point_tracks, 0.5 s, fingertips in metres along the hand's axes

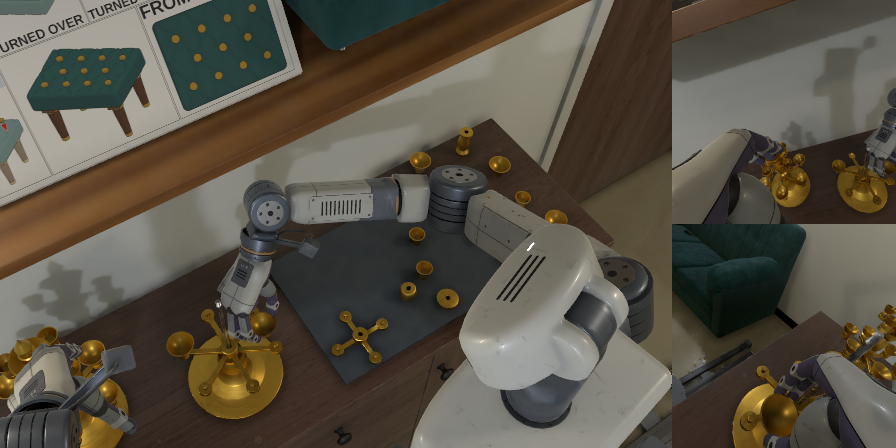R -129 173 1303, 18 66 73, -61 66 -45, 36, tips 14 19 124, 24 71 125, 6 70 125, -10 43 56, -22 42 51. L -276 191 872, 24 34 91, 68 61 -41, 96, tips 15 12 123, 21 -106 124, 4 -106 125, -13 -107 122, -28 -104 102. Base. Camera 1351, 1 -56 -83
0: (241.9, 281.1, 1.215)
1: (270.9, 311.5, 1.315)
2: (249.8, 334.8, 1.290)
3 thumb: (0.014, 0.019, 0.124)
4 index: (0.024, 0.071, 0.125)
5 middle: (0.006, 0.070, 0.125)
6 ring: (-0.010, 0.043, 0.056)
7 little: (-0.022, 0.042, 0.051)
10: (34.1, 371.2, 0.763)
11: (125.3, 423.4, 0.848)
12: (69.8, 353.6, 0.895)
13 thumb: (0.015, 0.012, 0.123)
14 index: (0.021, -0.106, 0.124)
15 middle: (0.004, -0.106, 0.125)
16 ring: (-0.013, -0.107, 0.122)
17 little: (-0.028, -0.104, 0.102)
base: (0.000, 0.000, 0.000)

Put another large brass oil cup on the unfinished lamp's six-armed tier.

0: (255.4, 293.7, 1.220)
1: (278.9, 325.4, 1.318)
2: (263.4, 342.7, 1.299)
3 thumb: (0.015, 0.031, 0.123)
4 index: (0.023, 0.063, 0.124)
5 middle: (0.006, 0.066, 0.124)
10: (33.7, 371.5, 0.763)
11: (125.0, 423.7, 0.848)
12: (69.4, 353.9, 0.895)
